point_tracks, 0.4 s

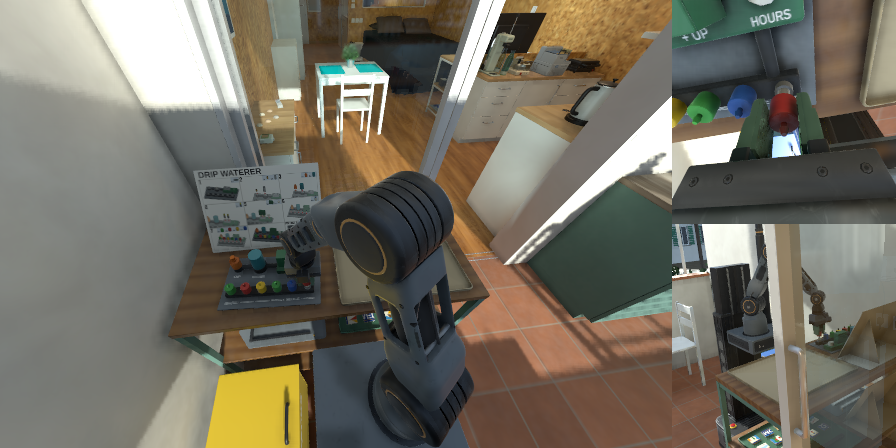R -91 166 684, 0 68 73, 100 -5 4, 27. Base. Head -7 47. Camera 693, 0 -68 -73
0: (300.7, 254.5, 0.596)
1: (297.4, 277.7, 0.683)
2: (312.8, 276.8, 0.685)
base: (0.000, 0.000, 0.000)
head: (-0.123, 0.819)

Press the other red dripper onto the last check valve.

0: (301.4, 253.8, 0.608)
1: (302.2, 278.3, 0.691)
2: (308.7, 277.9, 0.692)
